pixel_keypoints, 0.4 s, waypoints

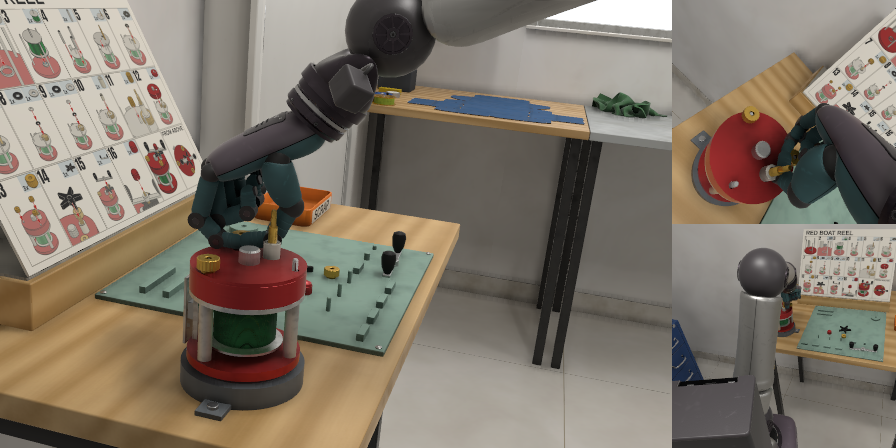R -85 28 699, -9 95 30, -100 -9 1, 0, tips 20 41 103, 20 52 105, 6 45 62, -10 43 56, -22 42 51. Base. Camera 339, 8 -95 -29

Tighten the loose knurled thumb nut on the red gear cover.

R414342504417540504395536504t501517489i504483489m500500500r500500500l501500500 B500500500
